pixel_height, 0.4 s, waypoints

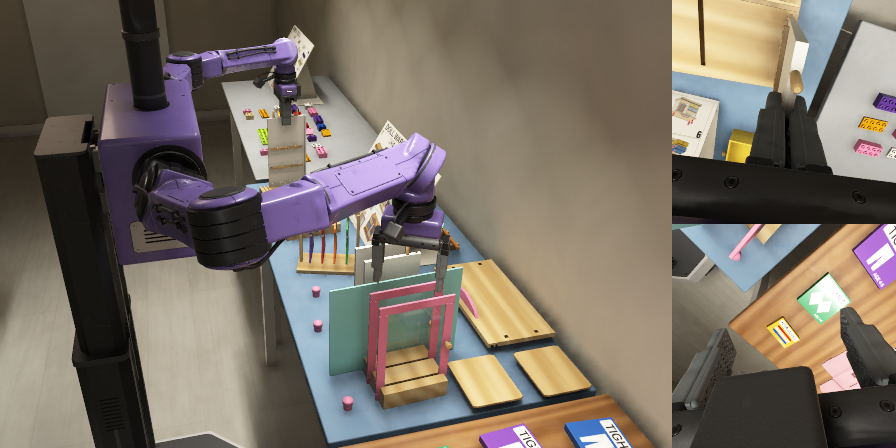R 126 614 918, 0 100 0, 97 0 -26, 94. L -153 709 1936, -2 100 0, -34 0 94, 8. Base. Camera 962, 0 49 87, 100 -1 0

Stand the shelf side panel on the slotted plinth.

R408277348 L284122244500500499492 B500500500
